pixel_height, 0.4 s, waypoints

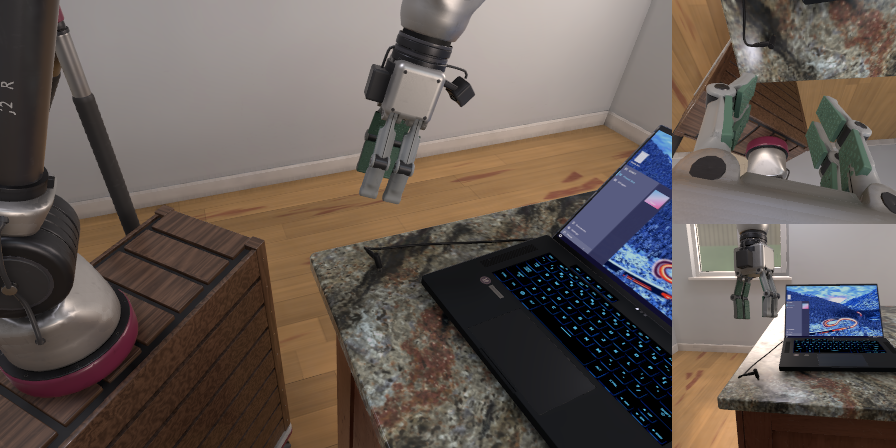R 54 319 498, -27 95 -15, 1 -15 -99, 64. Camera 505, -1 63 78, 100 1 0

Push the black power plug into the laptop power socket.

R399180151500473501500
